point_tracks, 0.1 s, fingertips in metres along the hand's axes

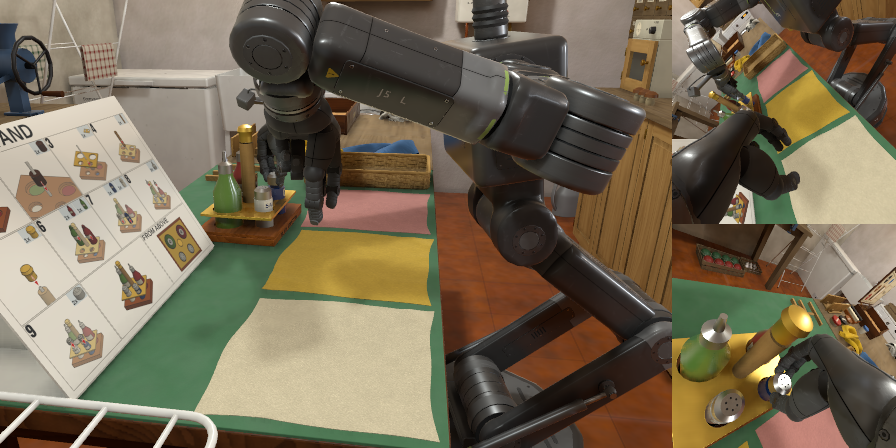R -120 -93 1052, -1 92 39, -52 -33 78, 22, tips 15 26 124, 23 62 126, 6 64 125, -10 43 56, -22 42 51. L -18 -23 626, 1 93 36, -15 36 -92, 37, tips 15 -20 124, 24 -72 125, 6 -72 125, -10 -40 66, -22 -39 60. Base. Camera 385, 0 -93 -36
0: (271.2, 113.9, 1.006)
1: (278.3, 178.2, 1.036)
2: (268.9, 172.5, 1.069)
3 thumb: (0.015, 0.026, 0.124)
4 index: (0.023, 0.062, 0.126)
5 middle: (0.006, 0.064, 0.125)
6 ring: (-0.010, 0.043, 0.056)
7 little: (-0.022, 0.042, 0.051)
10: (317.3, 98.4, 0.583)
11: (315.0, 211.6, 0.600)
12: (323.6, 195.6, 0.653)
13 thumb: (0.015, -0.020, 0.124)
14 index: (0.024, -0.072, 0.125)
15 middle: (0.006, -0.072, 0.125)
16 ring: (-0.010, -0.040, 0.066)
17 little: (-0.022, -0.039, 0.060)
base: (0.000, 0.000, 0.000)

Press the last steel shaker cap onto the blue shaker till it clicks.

0: (271.6, 115.6, 1.007)
1: (277.0, 178.8, 1.043)
2: (271.0, 175.1, 1.064)
3 thumb: (0.017, 0.053, 0.115)
4 index: (0.021, 0.047, 0.120)
5 middle: (0.006, 0.052, 0.120)
6 ring: (-0.011, 0.042, 0.056)
7 little: (-0.021, 0.041, 0.052)
10: (317.3, 98.5, 0.583)
11: (315.0, 211.7, 0.600)
12: (323.7, 195.6, 0.653)
14 index: (0.023, -0.073, 0.125)
15 middle: (0.006, -0.073, 0.125)
16 ring: (-0.010, -0.040, 0.065)
17 little: (-0.021, -0.040, 0.059)
